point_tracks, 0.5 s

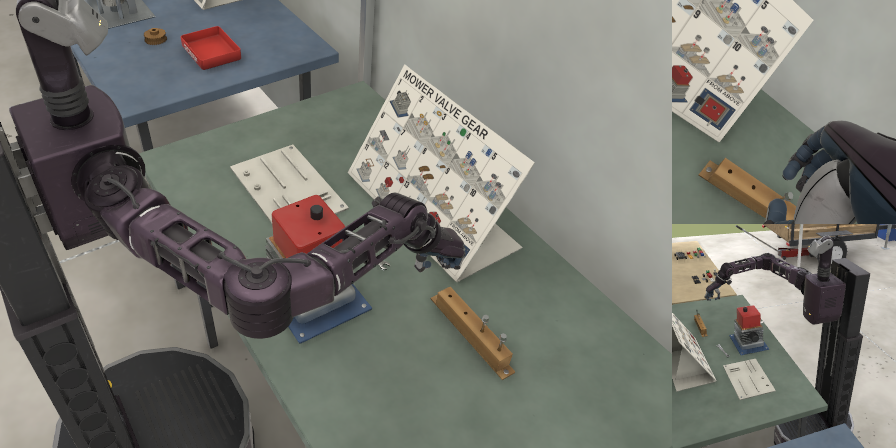R 179 74 1189, -3 69 72, 90 -30 32, 11, tips 14 22 90, 15 55 91, 5 37 62, -9 34 55, -18 33 50. Base. Camera 1080, 1 -71 -70
0: (444.6, 217.5, 1.102)
1: (427.4, 267.2, 1.184)
2: (442.2, 261.8, 1.194)
3: (0.014, 0.022, 0.090)
4: (0.015, 0.055, 0.091)
5: (0.005, 0.037, 0.062)
6: (-0.009, 0.034, 0.055)
7: (-0.018, 0.033, 0.050)
base: (0.000, 0.000, 0.000)

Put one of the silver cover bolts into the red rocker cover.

0: (487.6, 251.0, 1.108)
1: (467.2, 295.3, 1.194)
2: (485.2, 297.3, 1.191)
3: (0.014, 0.021, 0.090)
4: (0.014, 0.057, 0.092)
5: (0.005, 0.036, 0.063)
6: (-0.009, 0.034, 0.056)
7: (-0.018, 0.033, 0.051)
base: (0.000, 0.000, 0.001)
